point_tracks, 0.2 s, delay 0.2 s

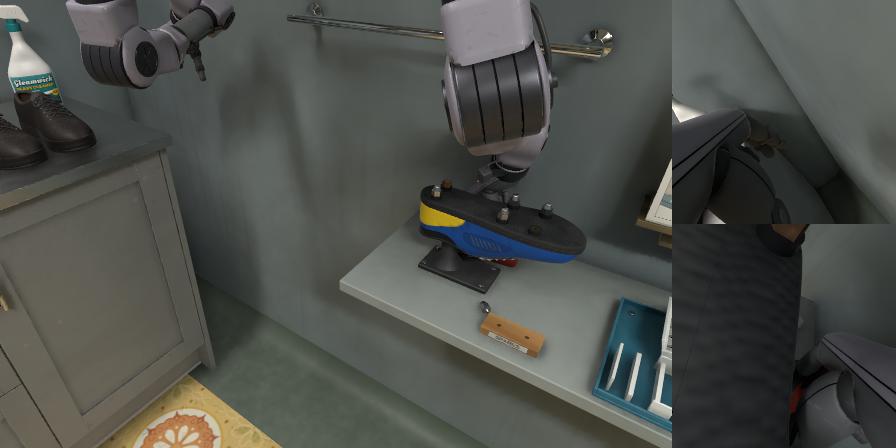R 304 18 872, 25 93 27, -36 -17 92, 2, tips 15 34 124, 21 59 126, 5 45 63, -12 43 56, -28 41 51. L -372 -388 1122, 0 78 63, 74 42 -53, 96, tips 15 12 123, 26 -105 124, 5 -106 125, -16 -106 122, -40 -102 103. Base. Camera 1320, -1 -84 -54
0: (479.9, 173.8, 0.839)
1: (493.6, 233.5, 0.861)
2: (485.9, 231.3, 0.882)
3: (0.015, 0.034, 0.124)
4: (0.021, 0.059, 0.126)
5: (0.005, 0.045, 0.063)
6: (-0.012, 0.043, 0.056)
7: (-0.028, 0.041, 0.051)
10: (177.0, 18.9, 1.046)
11: (201.1, 75.2, 1.091)
12: (175.3, 64.1, 1.152)
13: (0.015, 0.012, 0.123)
14: (0.026, -0.105, 0.124)
15: (0.005, -0.106, 0.125)
16: (-0.016, -0.106, 0.122)
17: (-0.040, -0.102, 0.103)
base: (0.000, 0.000, 0.000)

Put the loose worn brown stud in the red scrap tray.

0: (479.7, 181.1, 0.851)
1: (492.9, 239.6, 0.875)
2: (486.0, 237.5, 0.894)
3: (0.019, 0.051, 0.119)
4: (0.020, 0.042, 0.118)
10: (177.0, 18.8, 1.046)
11: (201.1, 75.2, 1.091)
12: (175.3, 64.1, 1.153)
